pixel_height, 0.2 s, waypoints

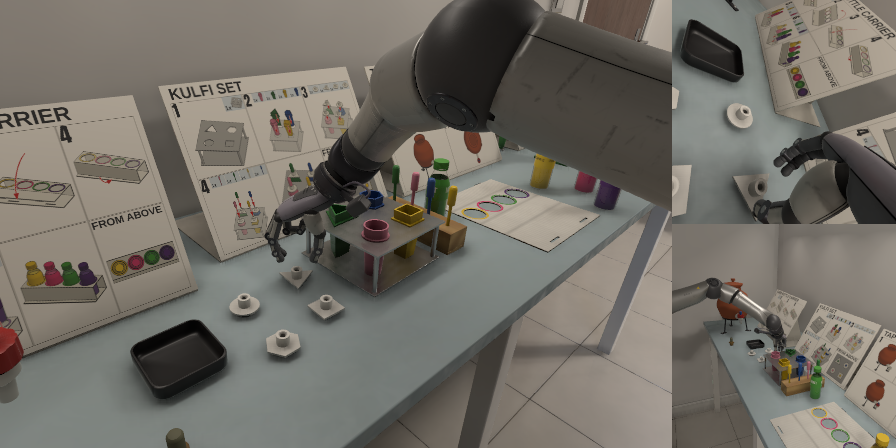R -50 348 570, 0 100 1, -99 0 14, 37, tips 13 14 104, 20 64 105, 5 64 105, -8 34 55. Base. Camera 399, 1 46 89, 100 -2 0

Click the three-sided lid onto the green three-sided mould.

R295259040499500500491t500504500i500495500m500495500r500501499
